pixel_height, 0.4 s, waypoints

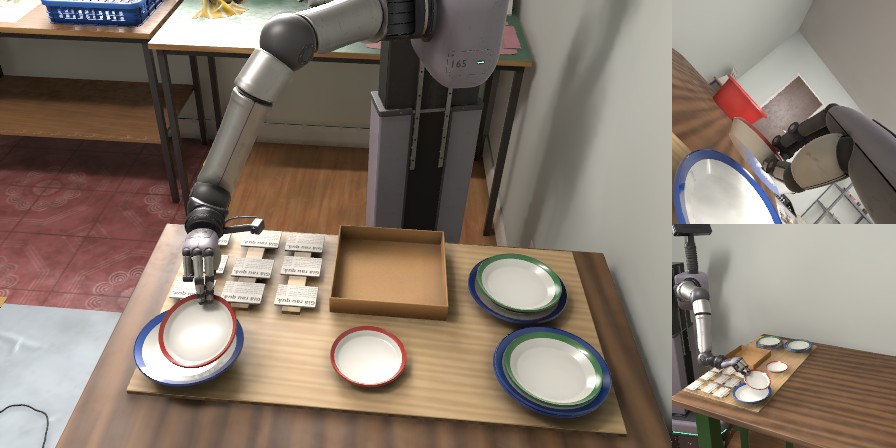R -196 687 681, 2 68 -74, 1 -74 -68, 0, tips 14 30 103, 19 42 105, 6 40 105, -8 37 47. Base. Camera 796, 0 62 78, 100 -1 0

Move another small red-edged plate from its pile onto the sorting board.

R285319089500484500500t501512496i498492497m498491495r500500500 B500500500
